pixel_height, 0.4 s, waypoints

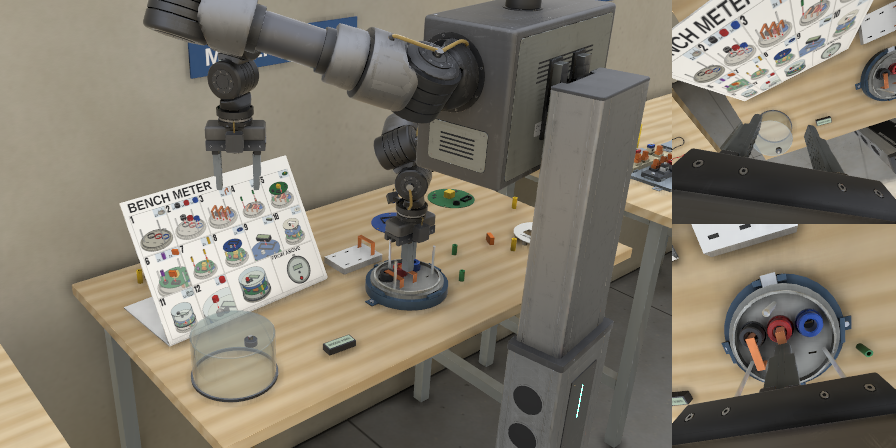R 171 830 1514, -1 100 0, 78 1 62, 0. L -183 574 1371, 0 100 0, 100 0 4, 60. Base. Camera 893, 0 43 90, 100 -1 0

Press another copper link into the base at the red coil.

R406266056500500500500 L236182318500500500500 B500500500
